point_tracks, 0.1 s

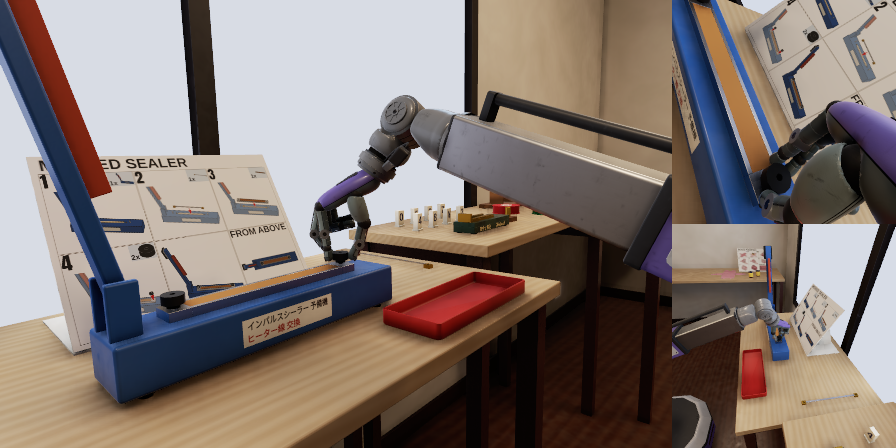R 7 45 696, 4 99 13, -99 2 12, 22, tips 16 28 122, 24 66 123, 6 64 122, -8 30 74, -17 30 65. Base. Camera 236, -4 -99 -13
0: (336.3, 176.3, 0.679)
1: (352.1, 250.6, 0.693)
2: (326.1, 250.9, 0.698)
3: (0.016, 0.028, 0.122)
4: (0.024, 0.066, 0.123)
5: (0.006, 0.064, 0.122)
6: (-0.008, 0.030, 0.074)
7: (-0.017, 0.030, 0.065)
base: (0.000, 0.000, 0.000)

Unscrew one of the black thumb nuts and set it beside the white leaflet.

0: (336.4, 176.4, 0.678)
1: (350.8, 252.0, 0.682)
2: (328.1, 250.0, 0.706)
3: (0.015, 0.028, 0.121)
4: (0.024, 0.068, 0.123)
5: (0.006, 0.066, 0.122)
6: (-0.008, 0.031, 0.075)
7: (-0.017, 0.031, 0.065)
